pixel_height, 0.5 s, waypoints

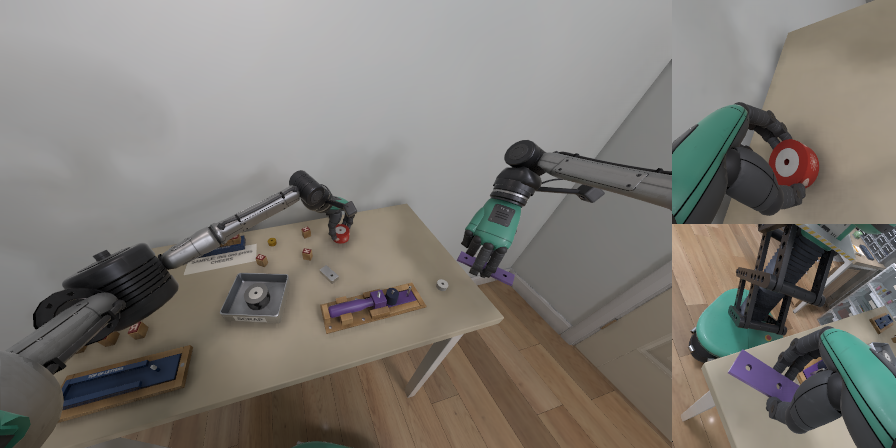R 306 386 308, 0 100 -1, -63 0 -78, 25, tips 15 27 124, 24 67 125, 6 68 125, -10 43 56, -22 42 51. L 3 449 493, -1 100 0, -59 0 -81, 46, tips 15 -16 124, 24 -78 125, 7 -77 125, -10 -41 58, -21 -40 53. Base. Camera 489, -1 65 76, 100 2 0

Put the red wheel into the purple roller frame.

R481263103500500500486t501514497i498492498m501493498r500500500l500500500 L344217100500495499485t501484498i499508499m500508498r499499499l500500499 B500500500
